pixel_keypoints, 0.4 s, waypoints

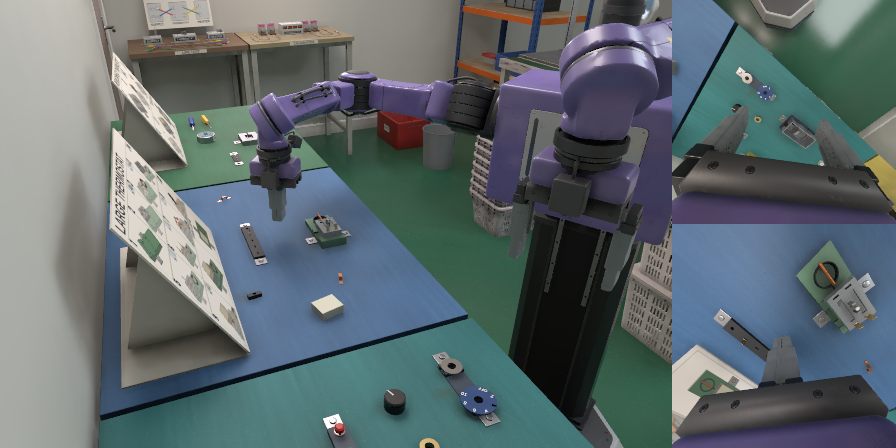R -122 -22 1087, 1 87 49, 98 10 -20, 0. L 260 41 588, 2 87 49, 77 30 -56, 94. Camera 1426, -2 -87 -49

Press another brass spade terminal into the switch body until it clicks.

R478398523478473527482479516 L746407500776578500676528500
